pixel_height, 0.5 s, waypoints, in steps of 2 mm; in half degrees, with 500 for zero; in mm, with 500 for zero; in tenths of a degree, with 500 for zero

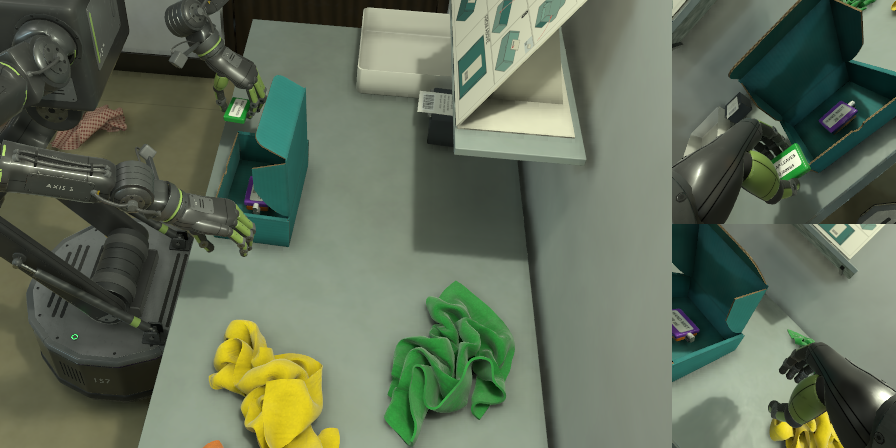R -149 1069 929, 16 99 4, 97 -17 19, 42, tips 15 18 124, 21 75 125, 4 75 125, -12 76 122, -28 77 109. L -160 1095 1324, -1 100 0, -97 -1 23, 41, tips 15 -17 125, 21 -73 125, 3 -73 125, -13 -72 122, -27 -69 109. Base. Camera 2028, 3 74 68, 100 -4 0

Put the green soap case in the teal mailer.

R224241480501500500499t500500500i500500500m500500500r500500500l501500500 L233146463500492500486t500481497i500510498m500505499r500504500l500500500 B500500500
